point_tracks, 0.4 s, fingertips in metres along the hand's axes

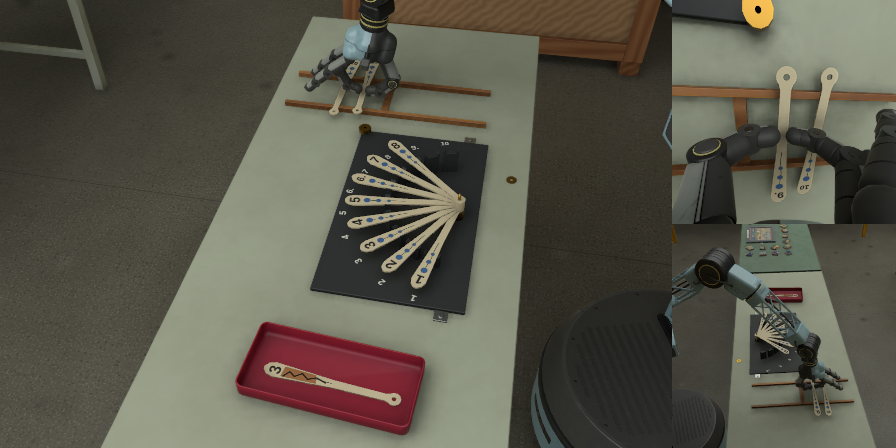R 62 -303 1688, -10 68 73, -97 -22 8, 6, tips 0 -17 158, 30 119 161, 0 12 160, -30 119 161. Camera 1008, -4 -70 -71
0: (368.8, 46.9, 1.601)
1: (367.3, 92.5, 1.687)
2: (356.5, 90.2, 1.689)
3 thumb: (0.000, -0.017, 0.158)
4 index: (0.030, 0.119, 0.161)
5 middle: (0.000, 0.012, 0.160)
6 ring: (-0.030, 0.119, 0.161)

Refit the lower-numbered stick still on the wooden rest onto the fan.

0: (368.5, 41.4, 1.591)
1: (365.9, 87.3, 1.678)
2: (357.3, 85.5, 1.679)
3 thumb: (0.000, -0.013, 0.156)
4 index: (0.030, 0.107, 0.170)
5 middle: (0.000, 0.006, 0.156)
6 ring: (-0.030, 0.107, 0.170)
